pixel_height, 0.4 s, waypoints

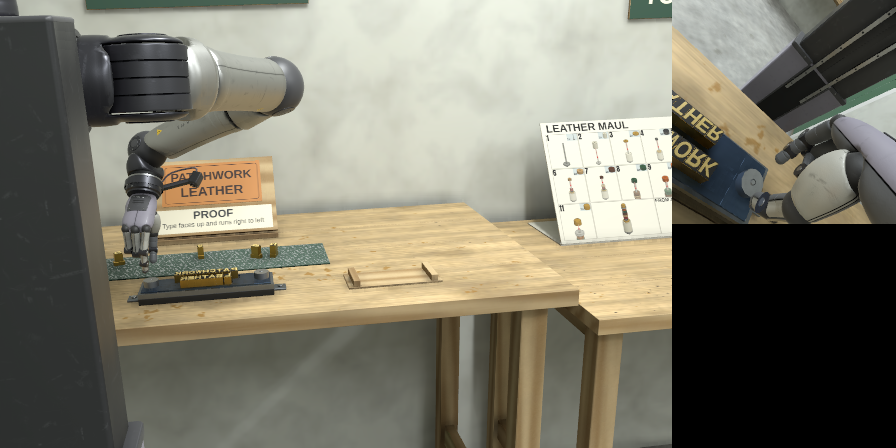R -333 370 1082, -1 100 0, -3 0 -100, 20, tips 12 17 105, 13 62 106, 5 37 61, -8 33 55. Base. Camera 435, -1 28 96, 100 3 0

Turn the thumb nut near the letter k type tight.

R148253077500446499501t500500500i500500500m500500501r500500500 B500500500
